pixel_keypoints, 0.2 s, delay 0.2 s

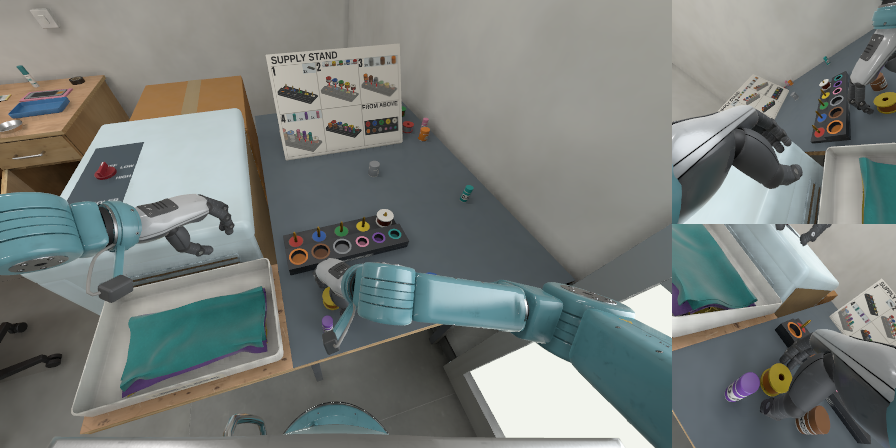R -5 149 518, 0 64 77, -54 -65 54, 62, tips 15 9 124, 21 85 125, 4 85 125. L -217 26 459, 14 46 88, -55 77 -32, 32, tips 15 -23 124, 21 -70 125, 4 -70 125. Base. Head 0 50. Camera 518, 0 -64 -77

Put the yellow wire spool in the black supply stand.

R496563505506628509487587499t500506500i500495500m500495500 L333467499371535501389505497t500501500i499499500m500500500 B500500500 E499500
